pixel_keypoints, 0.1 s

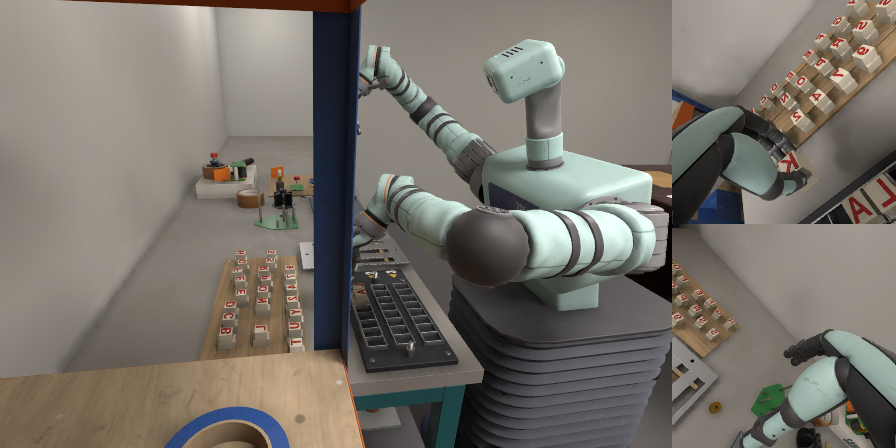R 12 -252 1022, -2 93 37, -99 4 -14, 81, tips 13 -10 103, 18 89 104, 3 90 105. L 9 110 762, -2 93 37, 98 -5 19, 18, tips 12 -23 104, 18 -54 105, 4 -54 105. Base. Camera 470, 2 -93 -37

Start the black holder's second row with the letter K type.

R504291500 L525488552529565546518567551t501487497i499507498m500506498
